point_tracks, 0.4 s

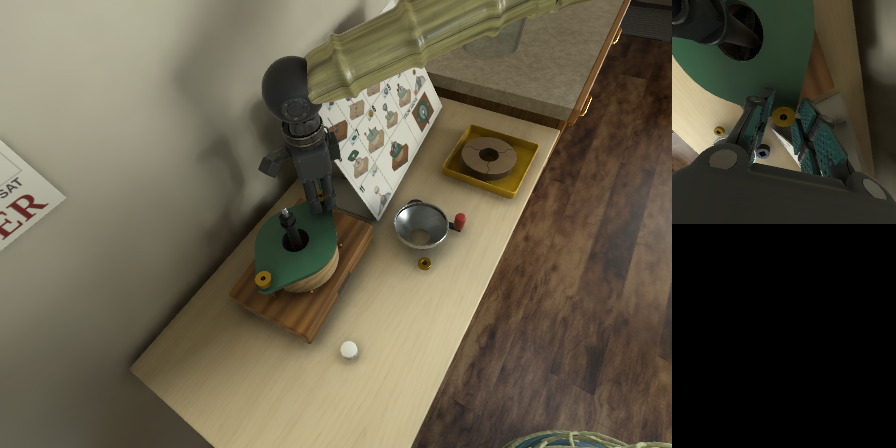R -31 -55 693, 12 56 82, -27 -78 57, 34. Camera 675, -12 -57 -82
0: (307.2, 148.1, 0.595)
1: (322.3, 204.7, 0.678)
2: (315.5, 183.9, 0.708)

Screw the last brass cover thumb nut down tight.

0: (307.6, 148.2, 0.595)
1: (324.0, 200.9, 0.683)
2: (314.3, 187.9, 0.704)
